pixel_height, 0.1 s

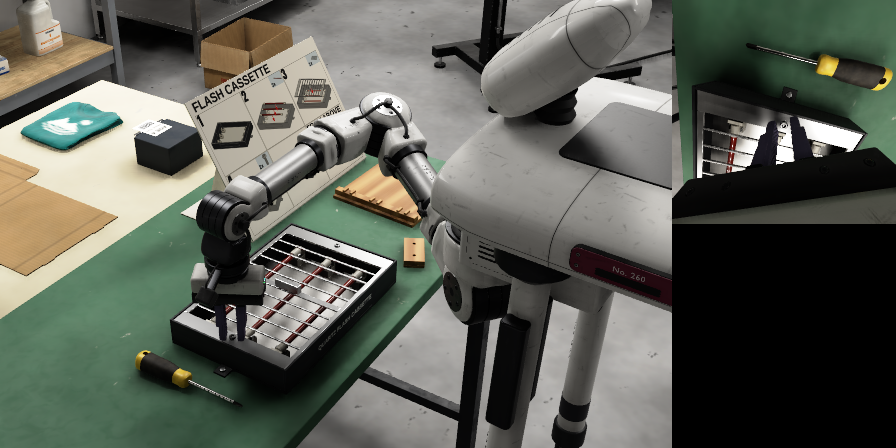R -166 957 1156, 0 100 0, -100 0 5, 18. Base. Camera 1020, 0 54 84, 100 0 0

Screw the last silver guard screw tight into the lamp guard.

R231330064500446500500 B500500500
